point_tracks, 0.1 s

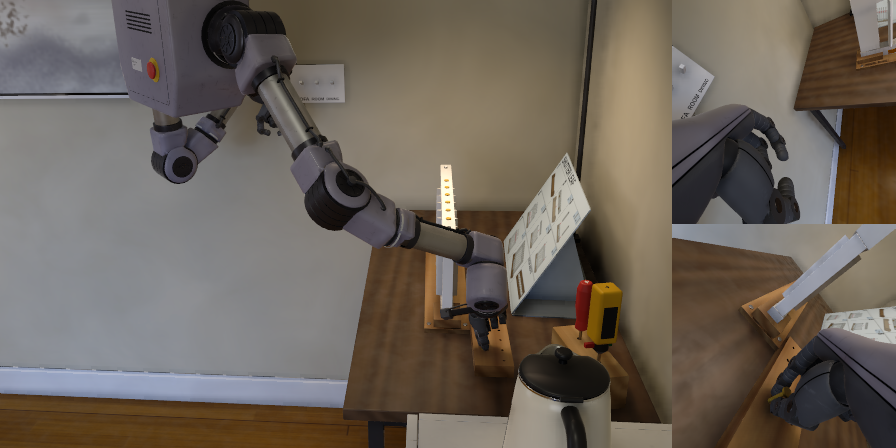R 303 241 1541, 22 87 44, 2 -45 89, 0, tips 15 38 124, 21 53 125, 5 43 73, -11 40 65, -27 38 58. L -173 -242 2076, -10 93 34, -81 13 -58, 9, tips 15 -29 108, 22 -63 109, 5 -43 74, -11 -40 66, -27 -37 60. Base. Camera 853, -3 -93 -37
0: (474.7, 292.0, 1.488)
1: (483.8, 343.6, 1.532)
2: (482.3, 337.8, 1.550)
3: (0.015, 0.038, 0.124)
4: (0.021, 0.053, 0.125)
5: (0.005, 0.043, 0.073)
6: (-0.011, 0.040, 0.065)
7: (-0.027, 0.038, 0.058)
10: (275.2, 91.8, 2.035)
11: (267.6, 135.5, 2.068)
12: (276.6, 134.8, 2.084)
13: (0.015, -0.029, 0.108)
14: (0.022, -0.063, 0.109)
15: (0.005, -0.043, 0.074)
16: (-0.011, -0.040, 0.066)
17: (-0.027, -0.037, 0.060)
base: (0.000, 0.000, 0.000)

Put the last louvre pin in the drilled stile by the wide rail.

0: (474.8, 290.2, 1.487)
1: (483.9, 342.0, 1.531)
2: (482.3, 336.1, 1.549)
3: (0.016, 0.046, 0.122)
4: (0.021, 0.047, 0.124)
5: (0.005, 0.043, 0.070)
6: (-0.011, 0.040, 0.062)
7: (-0.027, 0.038, 0.056)
15: (0.005, -0.043, 0.073)
16: (-0.011, -0.040, 0.065)
17: (-0.027, -0.037, 0.059)
